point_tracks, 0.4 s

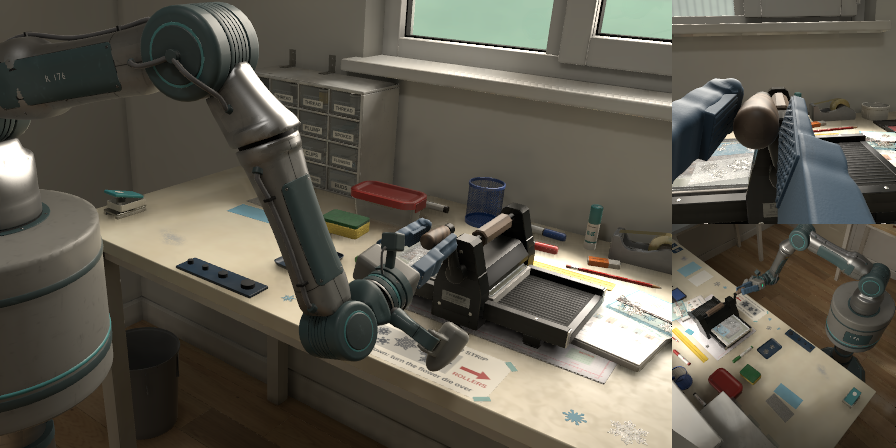R 163 29 984, 65 -42 64, 75 53 -41, 30. Base. Camera 558, 4 -93 -38
0: (396.8, 280.5, 0.908)
1: (430.5, 233.4, 0.994)
2: (457.5, 251.3, 0.974)
base: (0.000, 0.000, 0.000)

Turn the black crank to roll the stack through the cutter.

0: (442.7, 302.5, 0.869)
1: (469.7, 255.2, 0.964)
2: (503.0, 280.9, 0.941)
